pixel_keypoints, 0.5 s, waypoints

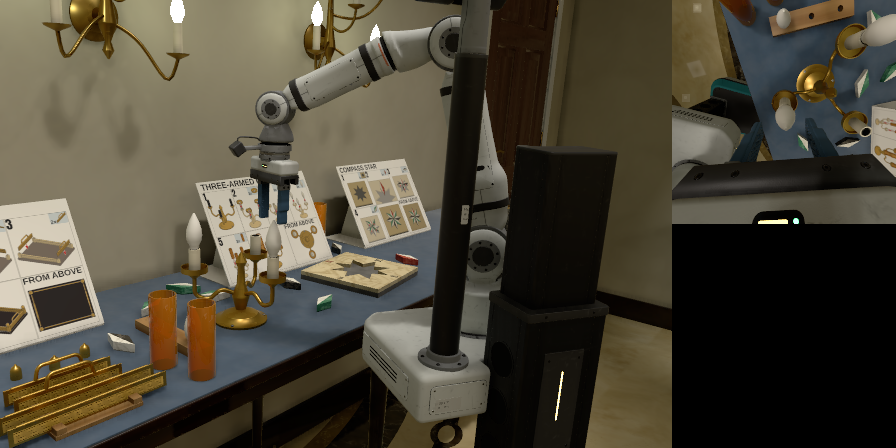R -134 -19 1274, -5 97 23, -66 -21 73, 56. Base. Camera 1333, 4 -97 -23

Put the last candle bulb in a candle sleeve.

R411418482423508486398497479 B501500500
